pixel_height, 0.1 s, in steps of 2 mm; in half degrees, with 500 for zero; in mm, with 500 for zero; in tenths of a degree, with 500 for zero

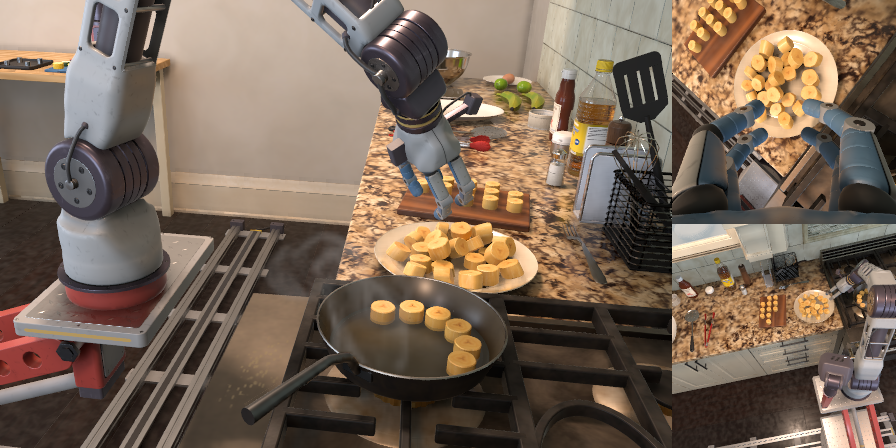R 160 317 854, 31 84 45, 49 26 -83, 40, tips 18 -28 147, 18 28 147, -18 28 146, -18 -28 147. Base. Camera 1398, 1 40 92, 100 -3 0

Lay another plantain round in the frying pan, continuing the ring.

R445182539496495497501t500500500i500500500m500500500r500500500 B500500500
